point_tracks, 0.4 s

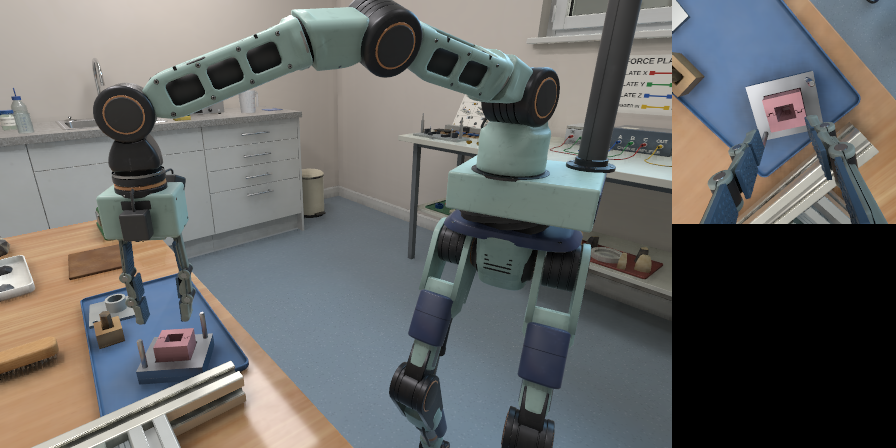R -256 122 611, 0 93 38, 99 -4 11, 50. Camera 447, -2 -93 -36
0: (148.7, 230.8, 0.566)
1: (137.7, 306.9, 0.607)
2: (186.6, 303.8, 0.615)

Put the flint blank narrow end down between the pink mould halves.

0: (146.6, 225.1, 0.566)
1: (125.6, 297.2, 0.608)
2: (176.4, 293.2, 0.632)
